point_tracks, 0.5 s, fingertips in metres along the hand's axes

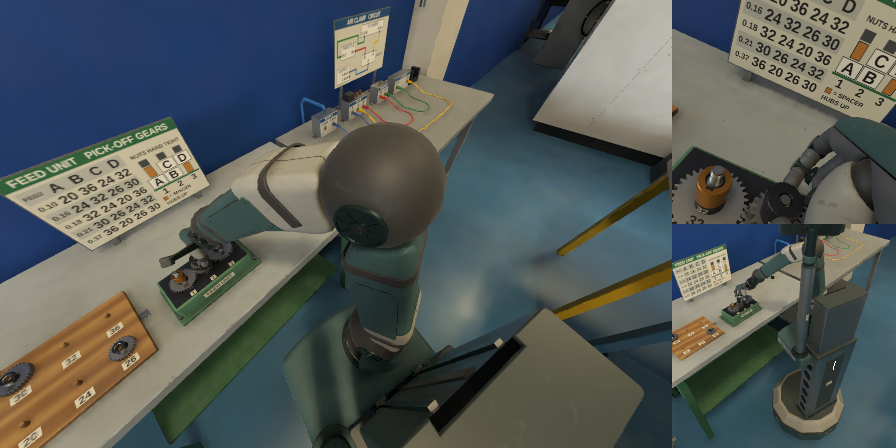R -366 96 589, -24 76 61, -67 -58 46, 14, tips 12 27 106, 17 67 108, 7 45 63. Base. Camera 1462, 0 -62 -78
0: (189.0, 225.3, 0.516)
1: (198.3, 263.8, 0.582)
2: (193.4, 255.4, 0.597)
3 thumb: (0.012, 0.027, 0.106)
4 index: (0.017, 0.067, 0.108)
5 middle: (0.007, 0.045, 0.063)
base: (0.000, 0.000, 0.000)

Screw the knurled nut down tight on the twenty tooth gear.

0: (190.8, 224.4, 0.518)
1: (200.1, 263.3, 0.583)
2: (194.7, 254.0, 0.600)
3 thumb: (0.011, 0.024, 0.106)
4 index: (0.017, 0.070, 0.108)
base: (0.000, 0.000, 0.001)
